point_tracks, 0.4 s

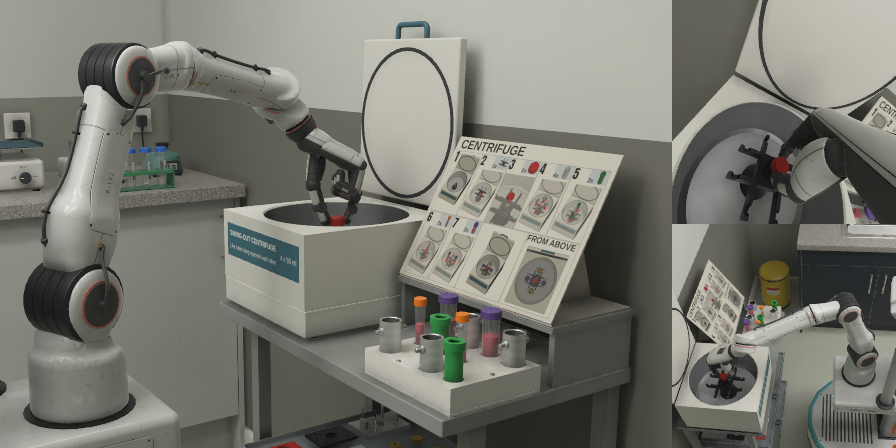R 1 -17 1852, 0 98 20, 95 -7 31, 12, tips 21 43 176, 23 90 178, 9 64 89, -15 61 79, -31 59 72. Base. Camera 531, 0 -98 -19
0: (335.3, 157.8, 1.828)
1: (328.2, 215.2, 1.847)
2: (342.7, 214.3, 1.857)
3: (0.021, 0.043, 0.176)
4: (0.023, 0.090, 0.178)
5: (0.009, 0.064, 0.089)
6: (-0.015, 0.061, 0.079)
7: (-0.031, 0.059, 0.072)
base: (0.000, 0.000, 0.000)

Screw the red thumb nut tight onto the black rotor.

0: (335.3, 157.4, 1.827)
1: (330.6, 214.6, 1.848)
2: (339.9, 214.3, 1.852)
3: (0.030, 0.065, 0.170)
4: (0.025, 0.068, 0.171)
6: (-0.014, 0.060, 0.079)
7: (-0.030, 0.059, 0.073)
